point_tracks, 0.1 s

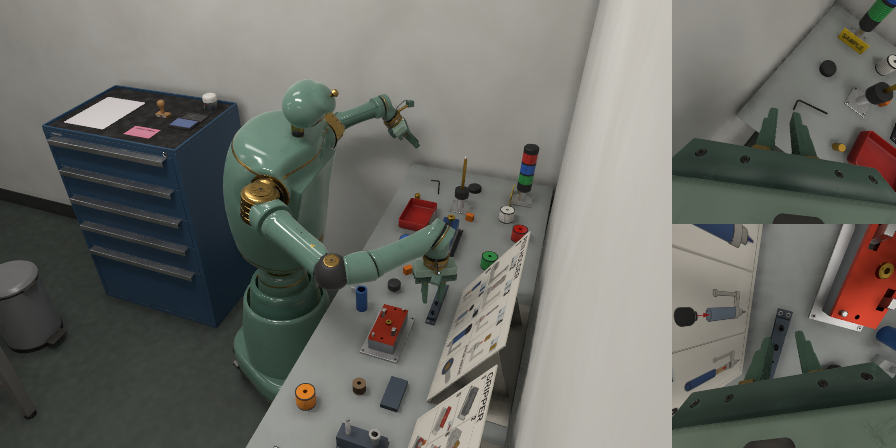R 267 204 1536, 3 83 56, -100 8 -6, 32. L 304 -309 2114, 68 58 46, 6 58 -81, 19. Base. Camera 1157, -4 -81 -59
0: (434.2, 262.4, 1.469)
1: (440.5, 295.7, 1.537)
2: (422.1, 297.3, 1.534)
10: (394.9, 121.2, 2.059)
11: (415.5, 144.3, 2.098)
12: (413.7, 139.7, 2.129)
base: (0.000, 0.000, 0.000)

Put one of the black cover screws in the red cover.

0: (434.8, 270.0, 1.481)
1: (440.8, 301.3, 1.554)
2: (422.8, 303.3, 1.550)
10: (394.9, 121.2, 2.059)
11: (415.5, 144.4, 2.098)
12: (413.8, 139.7, 2.129)
